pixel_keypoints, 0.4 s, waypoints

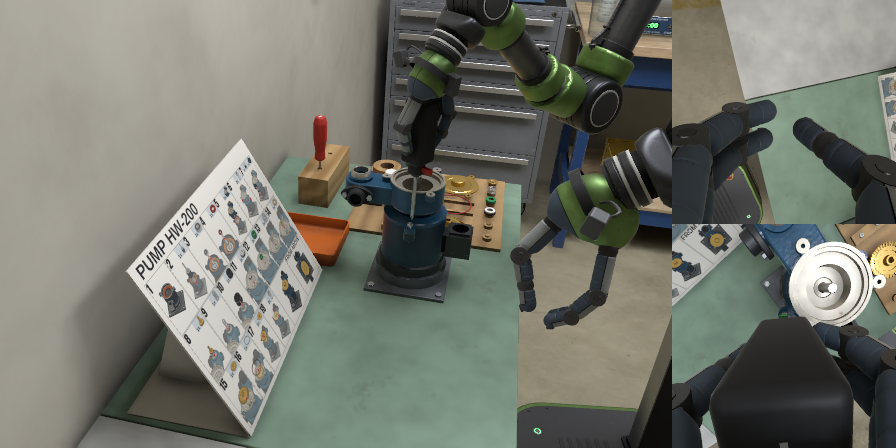R 134 -135 1072, -12 78 61, 72 -36 60, 36, tips 0 -26 145, 12 27 146, -12 27 146. L 226 89 720, -37 89 27, -83 -45 33, 13, tips 0 15 145, 12 -14 147, -12 -15 147. Base. Camera 740, 2 -85 -52

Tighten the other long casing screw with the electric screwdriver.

R594283507571389510587378502t500521493i500481494m500481494 L757474500693612499717630501t500499499i500500500m500500500 B500500500
